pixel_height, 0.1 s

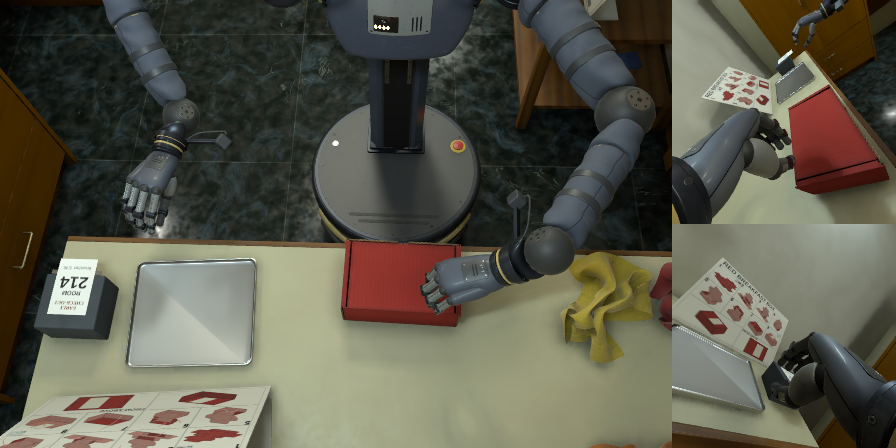R -429 1105 529, -23 67 -70, -17 -74 -65, 28, tips 15 25 124, 21 69 126, 4 68 125, -13 69 121, -27 71 110. L 115 1078 373, -21 98 -2, 97 21 9, 16, tips 15 -31 125, 21 -62 125, 4 -62 125, -12 -63 122, -27 -65 109. Base. Camera 1218, -6 90 42, 100 7 0

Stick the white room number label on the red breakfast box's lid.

R129222106489504510499t500500500i500500500m500500500r500500500l500500500 L443289140500503499499t500500499i500500500m500500500r500500500l500500500 B500500500
